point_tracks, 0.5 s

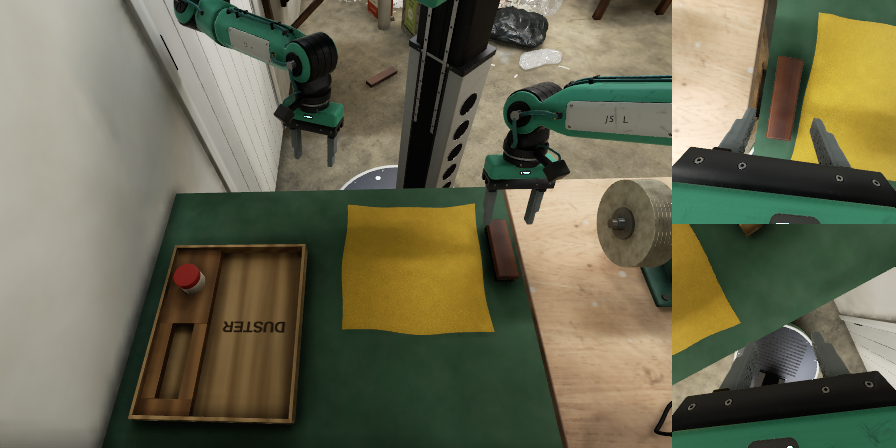R -46 -145 823, -1 70 72, -94 -26 24, 65. L 327 -13 732, 6 82 57, -100 1 8, 66. Base. Camera 732, -7 -51 -86
0: (311.9, 103.2, 0.737)
1: (332.2, 159.4, 0.813)
2: (295.4, 150.7, 0.832)
10: (521.2, 158.1, 0.664)
11: (483.9, 216.3, 0.736)
12: (530.8, 215.6, 0.729)
base: (0.000, 0.000, 0.000)

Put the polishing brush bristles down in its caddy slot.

0: (312.0, 103.2, 0.736)
1: (332.3, 159.4, 0.812)
2: (295.5, 150.7, 0.832)
10: (512.6, 183.2, 0.701)
11: (477.9, 236.3, 0.773)
12: (522.5, 235.8, 0.766)
